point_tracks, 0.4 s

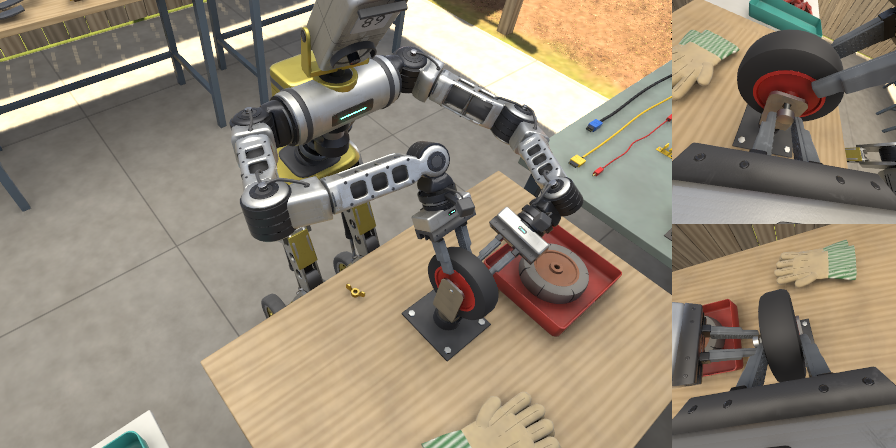R 232 70 885, 34 88 33, -79 46 -41, 44. L 295 90 934, -71 69 13, -61 -70 38, 23. Base. Camera 918, 3 -63 -77
0: (439.6, 203.3, 0.845)
1: (467.4, 251.3, 0.898)
2: (444.6, 267.7, 0.872)
10: (526.5, 226.6, 0.919)
11: (473.3, 259.7, 0.943)
12: (488.7, 275.3, 0.926)
base: (0.000, 0.000, 0.000)

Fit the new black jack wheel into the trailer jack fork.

0: (439.3, 202.5, 0.844)
1: (465.6, 251.9, 0.895)
2: (446.5, 265.6, 0.873)
10: (523.8, 228.5, 0.914)
11: (474.4, 265.9, 0.933)
12: (481.6, 273.2, 0.926)
